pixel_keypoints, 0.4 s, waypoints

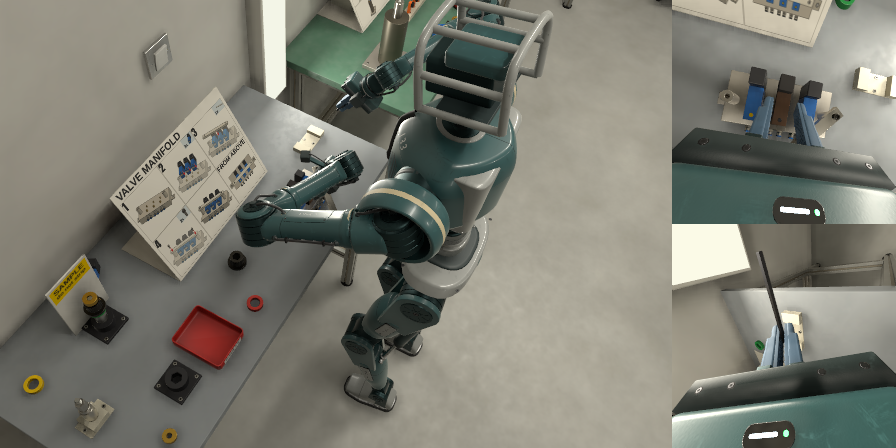R 19 -347 1778, -58 24 78, 71 62 34, 5. L -84 -102 1648, -55 20 81, 48 -72 50, 30. Base. Camera 1419, 7 -54 -84

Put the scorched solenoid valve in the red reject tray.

R531298500503319501507325499 L488433516469440515460459515 B500500500
